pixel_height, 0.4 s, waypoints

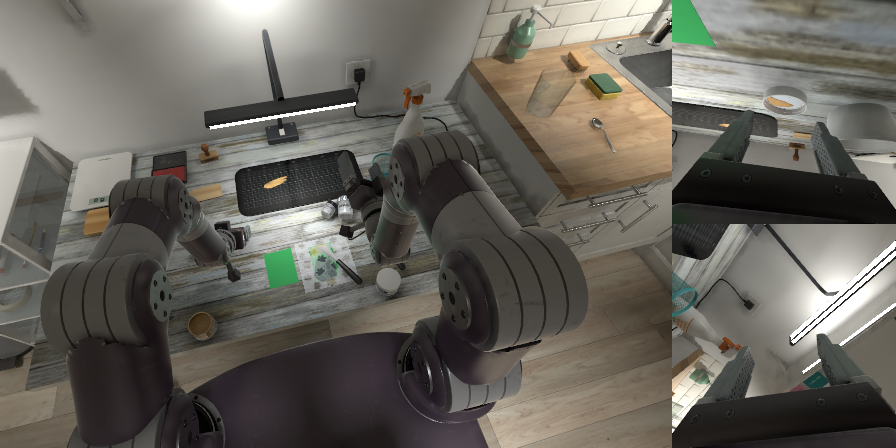R 54 587 538, -23 3 97, -80 -57 -17, 81. L -289 822 501, -10 74 67, -99 0 -15, 74. Camera 873, 0 84 54, 100 0 0

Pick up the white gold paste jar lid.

R358164287500500500500 L232231046500500501500
